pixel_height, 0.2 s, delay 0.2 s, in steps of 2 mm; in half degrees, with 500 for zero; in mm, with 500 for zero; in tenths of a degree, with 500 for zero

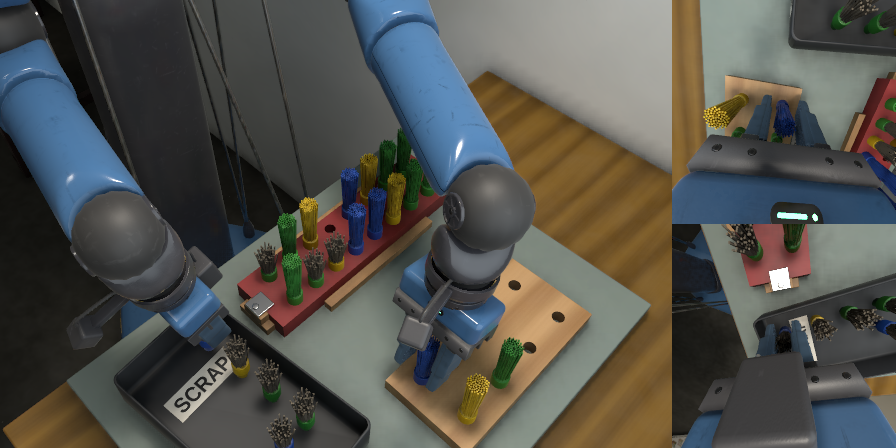R -146 672 389, 17 97 17, 70 0 -71, 22. L 92 669 340, -17 97 -17, -70 0 71, 35. Base. Camera 1549, 0 78 62, 100 0 0

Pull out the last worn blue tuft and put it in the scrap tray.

R208326436499500500511 L422365437500500500465 B500500500
